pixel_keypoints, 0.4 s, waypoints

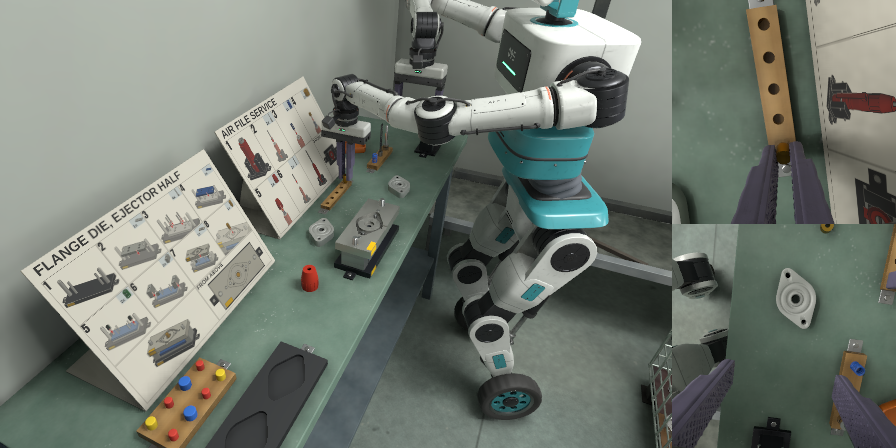R 223 -284 1272, 1 80 60, -90 -25 35, 95. L 28 -144 1321, 1 80 59, -90 -25 35, 13. Base. Camera 706, -1 -80 -59

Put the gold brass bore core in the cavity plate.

R582286500 L510342463506401464513403467 B500500500
